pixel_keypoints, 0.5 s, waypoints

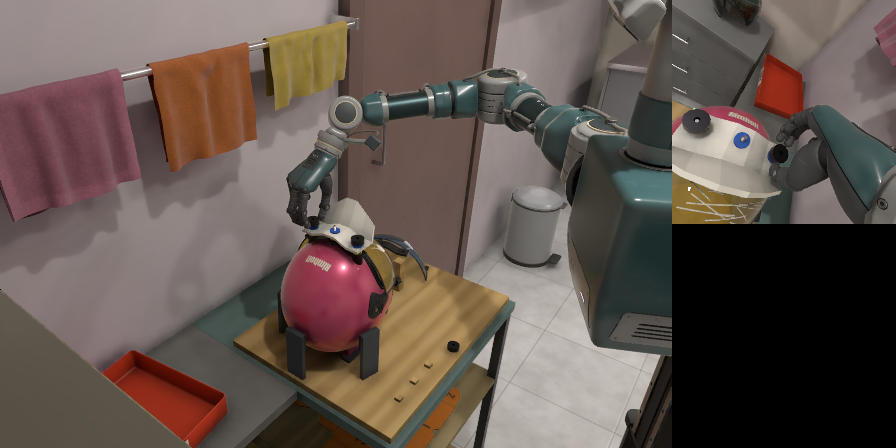R -48 -14 1136, 0 87 50, -73 34 -59, 32, tips 14 23 124, 24 70 125, 7 71 125, -10 40 63, -21 39 56. Base. Camera 1639, 0 -87 -50

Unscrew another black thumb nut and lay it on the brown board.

R475411499487489485466489513t500500500i500500500m500499501r500500503l500500501 B500500500
